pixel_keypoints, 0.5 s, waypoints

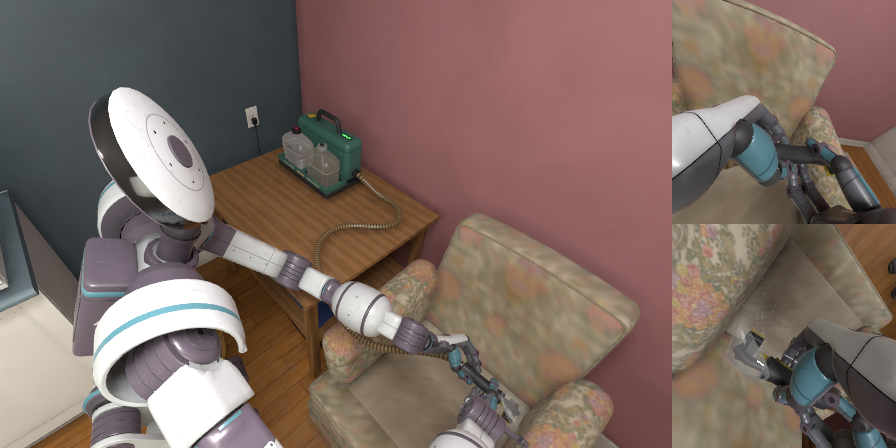R 452 491 1043, 60 -32 73, -31 75 58, 31, tips 21 30 153, 29 83 154, 6 80 154. L 412 450 1060, 52 85 4, -65 42 -63, 25, tips 21 -32 153, 29 -79 154, 5 -75 155. Base. Camera 1797, 0 -73 -68

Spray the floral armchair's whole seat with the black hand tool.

R641781515656733516650741508t500536488i500476492m500496499 L618664509636717515640707505t506465488i500523491m501509496 B500500500
